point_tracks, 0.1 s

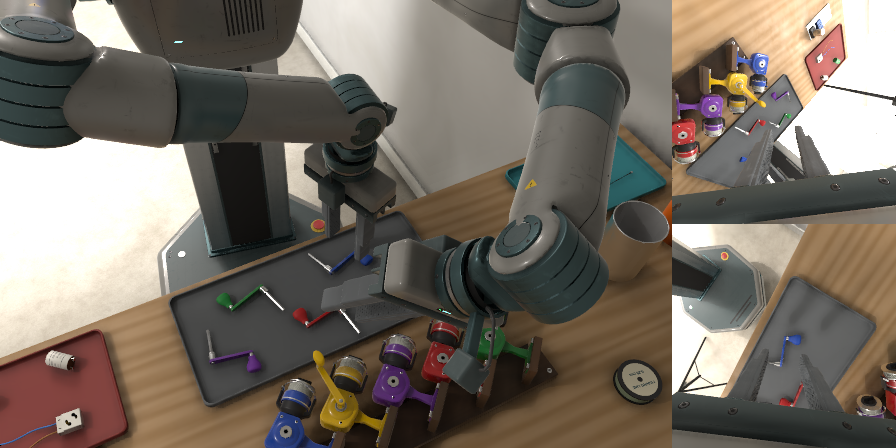R 17 23 934, 0 61 80, 72 55 -42, 50. L 15 90 678, -58 22 79, -80 -34 -50, 36. Camera 825, 0 -61 -80
0: (347.8, 186.9, 0.838)
1: (329.7, 225.5, 0.948)
2: (363.2, 251.4, 0.919)
10: (423.0, 289.4, 0.584)
11: (327.9, 297.2, 0.665)
12: (367.8, 310.8, 0.692)

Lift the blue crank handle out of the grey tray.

0: (347.7, 187.2, 0.838)
1: (329.6, 225.7, 0.948)
2: (363.1, 251.6, 0.919)
10: (429.7, 291.7, 0.590)
11: (330.3, 291.5, 0.666)
12: (367.0, 308.7, 0.696)
